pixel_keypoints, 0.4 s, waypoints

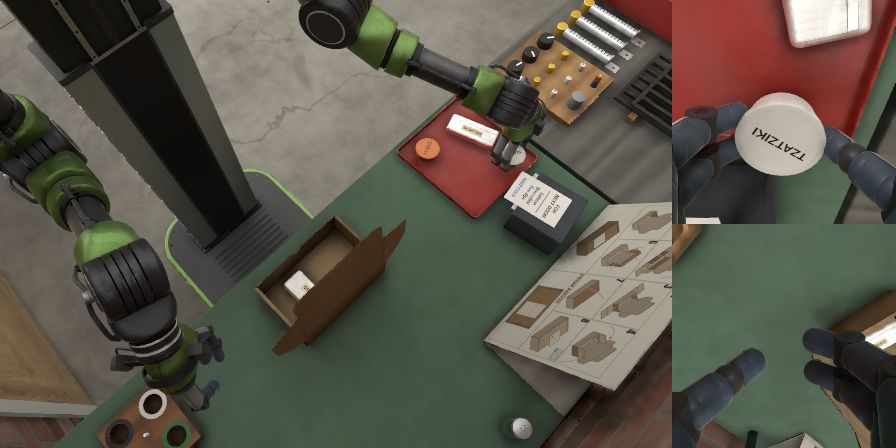R -186 218 720, 19 42 89, -15 -88 45, 24, tips 0 -21 145, 12 20 146, -12 20 146. L 389 -154 1064, 14 47 87, 72 -65 24, 43, tips 0 29 145, 12 -30 146, -12 -31 147. Base. Camera 989, -4 -38 -92

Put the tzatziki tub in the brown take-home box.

R336696500376742499375693501t500500500i500499500m500500500 L689330477684376478671397481t500485496i500514497m500515497 B500500500
